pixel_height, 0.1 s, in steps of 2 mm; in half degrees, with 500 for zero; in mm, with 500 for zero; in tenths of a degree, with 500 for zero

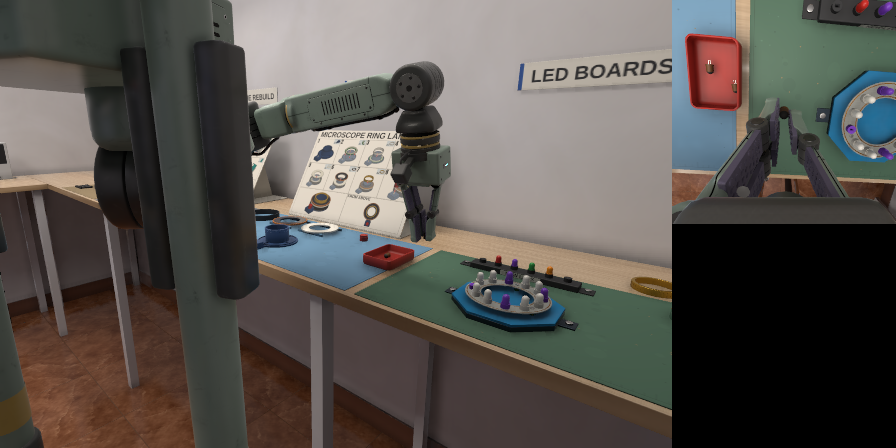R 159 178 663, 14 98 14, 79 -2 -61, 9. Base. Camera 1096, 0 25 97, 100 0 0

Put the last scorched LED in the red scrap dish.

R404225456508500492491 B500500500
